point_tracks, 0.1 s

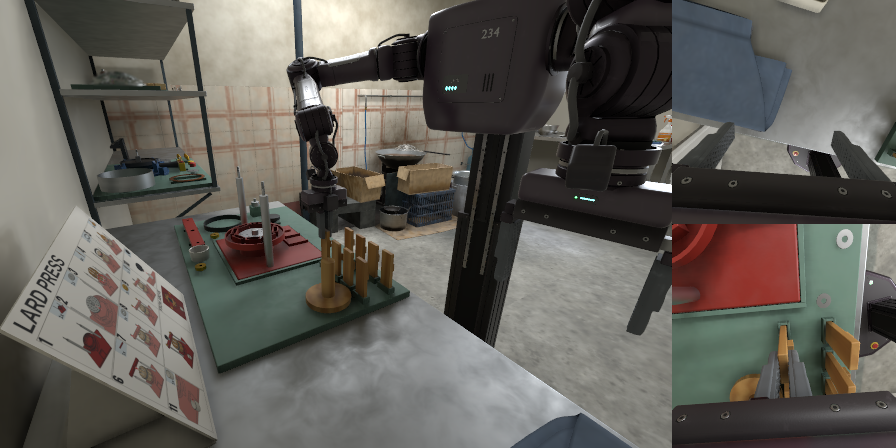R -29 25 831, 1 93 36, 86 -19 48, 9. L 239 71 328, 1 93 37, -65 -27 71, 110. Base. Camera 451, 0 -93 -36
0: (323.0, 188.6, 0.787)
1: (319.3, 233.3, 0.824)
2: (328.7, 231.0, 0.838)
10: (595.4, 178.4, 0.284)
11: (498.2, 267.0, 0.374)
12: (644.6, 320.5, 0.282)
base: (0.000, 0.000, 0.000)

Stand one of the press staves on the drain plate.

0: (319.7, 171.7, 0.774)
1: (317.8, 217.6, 0.812)
2: (324.1, 216.0, 0.823)
10: (595.5, 178.3, 0.284)
11: (498.3, 266.9, 0.374)
12: (644.8, 320.3, 0.282)
